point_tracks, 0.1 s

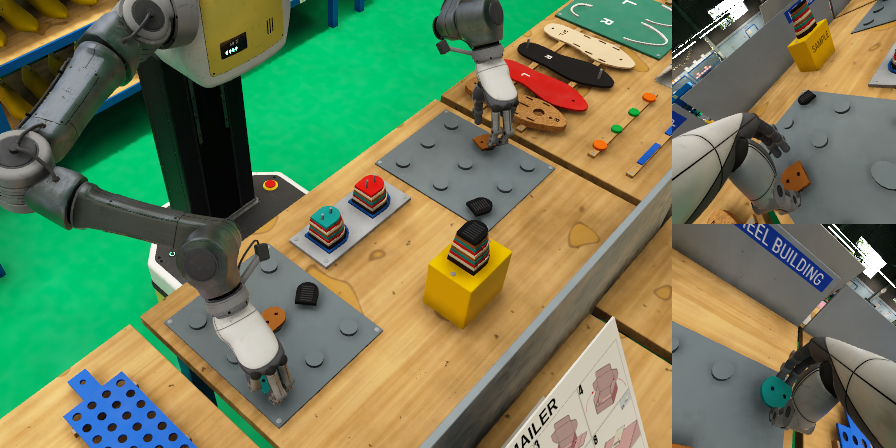R -108 242 1122, 0 68 74, 59 60 -55, 38, tips 14 23 134, 26 77 135, 7 76 135, -11 44 63. L 320 -201 1517, 0 67 74, -40 -68 61, 58, tips 13 -14 134, 26 -87 136, 7 -88 136, -11 -43 71. Base. Camera 1837, 0 -67 -74
0: (260.7, 333.9, 1.034)
1: (256.8, 363.8, 1.138)
2: (276.4, 390.0, 1.106)
3: (0.014, 0.023, 0.134)
4: (0.026, 0.077, 0.135)
5: (0.007, 0.076, 0.135)
6: (-0.011, 0.044, 0.063)
10: (494.9, 82.6, 1.428)
11: (475.9, 118.0, 1.541)
12: (495.2, 139.8, 1.493)
13: (0.013, -0.014, 0.134)
14: (0.026, -0.087, 0.136)
15: (0.007, -0.088, 0.136)
16: (-0.011, -0.043, 0.071)
base: (0.000, 0.000, 0.000)

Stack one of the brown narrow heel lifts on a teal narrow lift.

0: (271.9, 304.5, 1.047)
1: (269.3, 339.7, 1.147)
2: (284.3, 358.0, 1.124)
3: (0.015, 0.043, 0.129)
4: (0.024, 0.066, 0.133)
5: (0.007, 0.066, 0.131)
6: (-0.011, 0.045, 0.061)
10: (495.0, 82.5, 1.428)
11: (475.9, 117.9, 1.541)
12: (495.2, 139.7, 1.493)
13: (0.012, -0.014, 0.134)
16: (-0.011, -0.043, 0.070)
